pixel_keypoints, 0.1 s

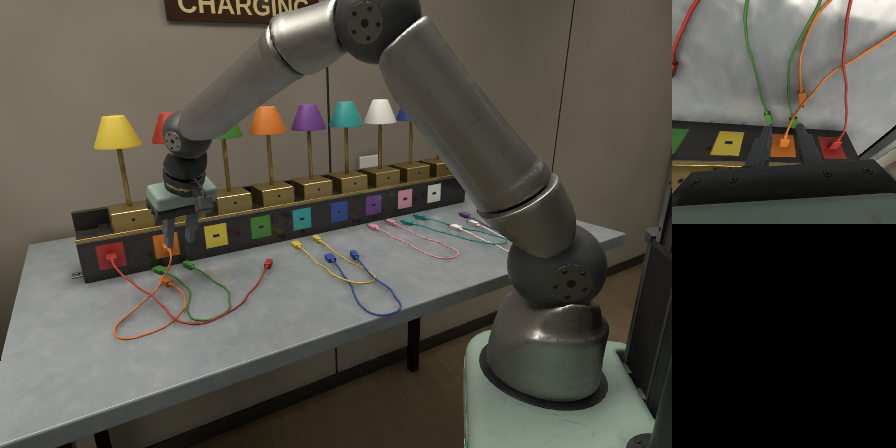R -299 26 846, -27 77 58, -73 23 -64, 31. Base. Camera 377, -3 -95 -32

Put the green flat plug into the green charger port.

R355443501362514500337524499 B500500500
